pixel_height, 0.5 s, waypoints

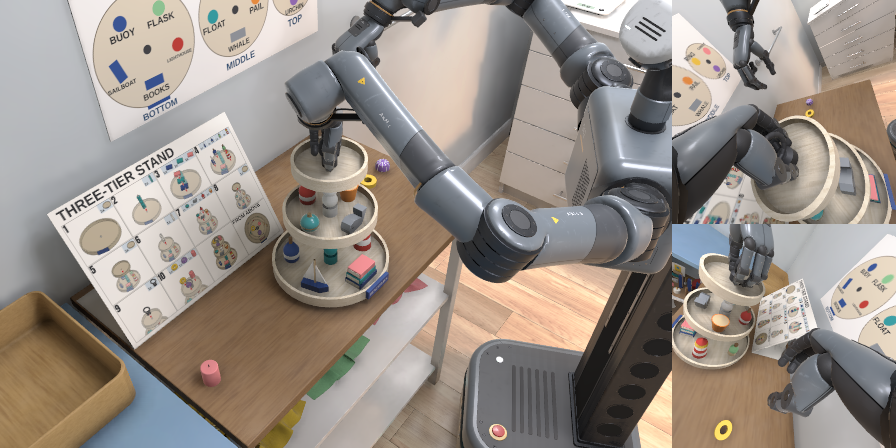R 39 666 1164, 0 100 1, -88 0 -47, 42, tips 17 18 124, 26 76 125, 6 76 125, -13 40 67. L -12 674 917, 0 100 0, -8 0 -100, 28, tips 17 -24 124, 25 -67 126, 6 -69 125, -14 -61 121. Base. Camera 970, 0 68 74, 100 0 0

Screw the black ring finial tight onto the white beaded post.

R354083304500500500501t500500500i500500500m500501500r500500500 L330155296500401499513t500506500i501492499m500494499r498486500 B500500500
